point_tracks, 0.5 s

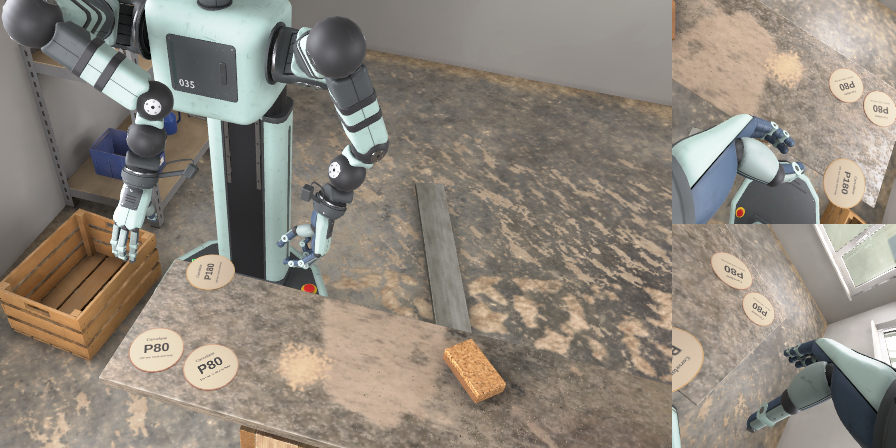R -373 26 1242, -10 59 80, -29 75 -59, 81, tips 13 -10 103, 18 89 104, 3 90 105, -11 90 102. L -97 54 1257, -86 33 39, -40 -91 -11, 22, tips 13 -22 105, 20 -56 105, 5 -56 105, -8 -34 55. Camera 1002, 6 -73 -68
0: (131.4, 197.4, 1.146)
1: (153.0, 217.0, 1.272)
2: (128.5, 256.9, 1.212)
3: (0.013, -0.010, 0.103)
4: (0.018, 0.089, 0.104)
5: (0.003, 0.090, 0.105)
6: (-0.011, 0.090, 0.102)
10: (338.5, 230.8, 1.210)
11: (281.0, 241.0, 1.255)
12: (289.8, 260.6, 1.259)
13: (0.013, -0.022, 0.105)
14: (0.020, -0.056, 0.105)
15: (0.005, -0.056, 0.105)
16: (-0.008, -0.034, 0.055)

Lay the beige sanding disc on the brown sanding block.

0: (131.5, 197.4, 1.146)
1: (153.1, 217.0, 1.272)
2: (128.6, 256.8, 1.212)
10: (326.6, 231.9, 1.294)
11: (267.2, 241.3, 1.303)
12: (275.1, 258.7, 1.319)
13: (0.012, -0.022, 0.104)
15: (0.005, -0.057, 0.105)
